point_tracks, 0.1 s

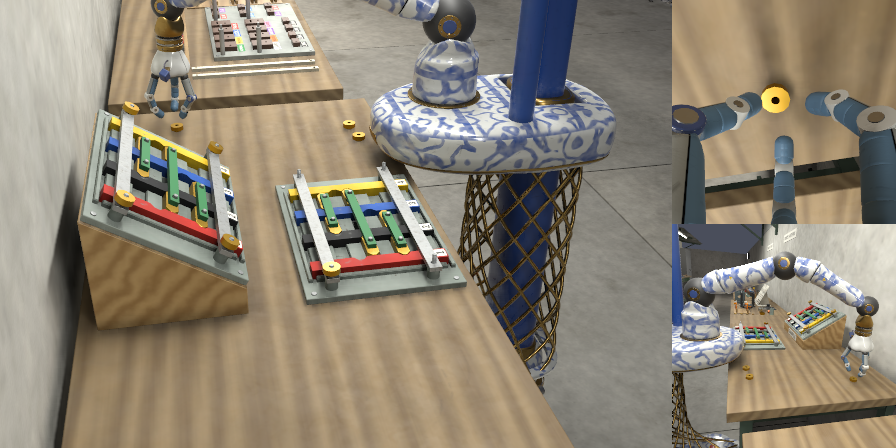R -387 -269 1909, -6 88 48, -88 -27 39, 42, tips 0 -29 146, 25 14 147, -25 15 147. Base. Camera 784, 0 -86 -51
0: (169.4, 59.8, 1.852)
1: (182.1, 112.0, 1.897)
2: (161.1, 106.4, 1.921)
3: (0.000, -0.029, 0.146)
4: (0.025, 0.014, 0.147)
5: (-0.025, 0.015, 0.147)
base: (0.000, 0.000, 0.000)

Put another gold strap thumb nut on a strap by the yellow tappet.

0: (169.9, 59.0, 1.852)
1: (186.2, 110.1, 1.901)
2: (163.3, 106.6, 1.920)
5: (-0.025, 0.015, 0.146)
